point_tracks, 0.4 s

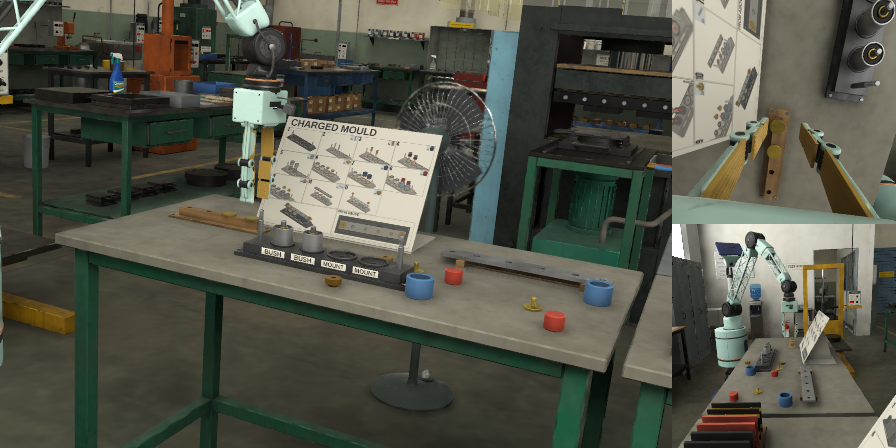R -192 -81 1912, -7 97 21, -43 16 -89, 63. Base. Camera 481, 8 -97 -23
0: (257.6, 139.5, 1.887)
1: (263.7, 187.3, 1.949)
2: (245.6, 191.5, 1.876)
base: (0.000, 0.000, 0.000)

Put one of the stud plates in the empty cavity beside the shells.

0: (254.8, 150.0, 1.908)
1: (260.9, 196.5, 1.972)
2: (242.9, 201.6, 1.899)
